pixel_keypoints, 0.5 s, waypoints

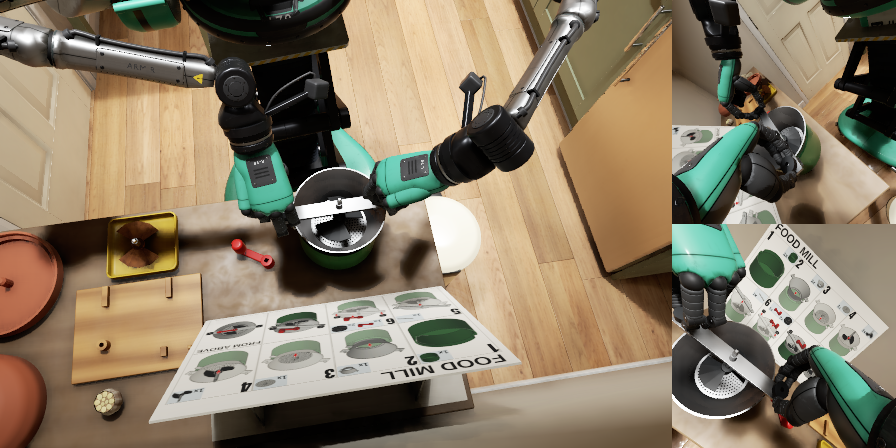R -83 -20 715, 1 35 94, 26 90 -34, 17, tips 14 30 124, 24 62 125, 6 61 125, -10 43 56, -22 42 51. L 94 -46 724, 1 36 93, 100 1 -2, 17, tips 17 -31 123, 24 -64 125, 5 -61 123, -10 -43 56, -22 -42 51. Base. Camera 800, 0 -36 -93

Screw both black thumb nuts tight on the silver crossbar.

R437427498453472492444487501t504519494i498491497m500493497r500500500l500500500 L567401499562462496553448504t499487496i499509497m501504499r500500500l501501501 B500500500
